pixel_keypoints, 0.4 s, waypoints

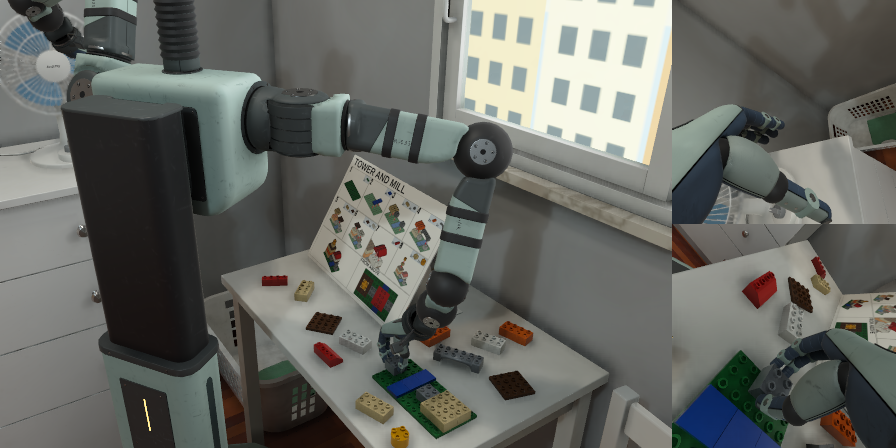R 114 270 1191, 2 90 44, -53 -36 77, 26, tips 13 19 104, 21 58 106, 5 58 105, -8 36 47. L -558 -318 1428, 1 90 43, -41 40 -82, 81, tips 13 10 103, 18 -89 104, 3 -90 105, -11 -90 102. Base. Camera 792, -1 -90 -43

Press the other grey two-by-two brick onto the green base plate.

R560629501562712506553699497t502521494i498488497m500490497r500500500 L254219500 B500500500
